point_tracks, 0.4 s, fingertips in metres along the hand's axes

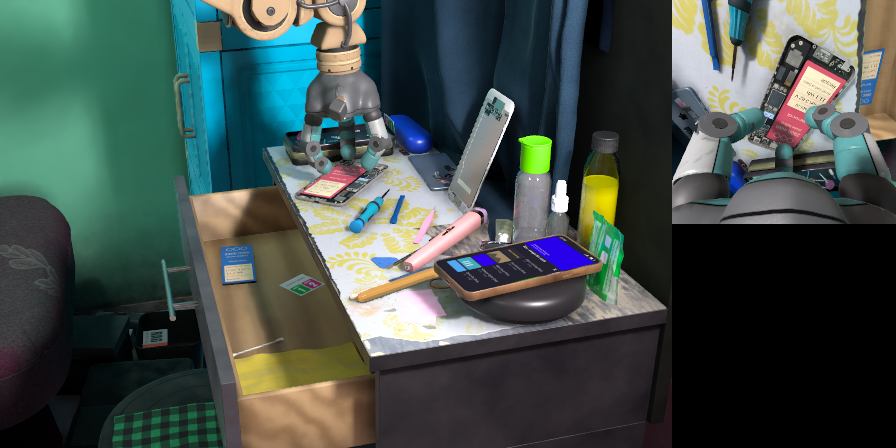R 15 -98 1232, 9 92 39, -84 -14 53, 49, tips 0 -33 120, 31 18 121, -31 18 121. Camera 1224, -3 -91 -42
0: (338.5, 68.6, 1.185)
1: (367.2, 155.7, 1.213)
2: (325.3, 150.8, 1.250)
3 thumb: (0.000, -0.033, 0.120)
4 index: (0.031, 0.018, 0.121)
5 middle: (-0.031, 0.018, 0.121)

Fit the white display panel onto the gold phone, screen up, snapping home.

0: (347.8, 57.6, 1.176)
1: (374.4, 145.9, 1.203)
2: (341.2, 139.1, 1.247)
3 thumb: (0.000, -0.032, 0.120)
4 index: (0.028, 0.017, 0.120)
5 middle: (-0.028, 0.017, 0.120)
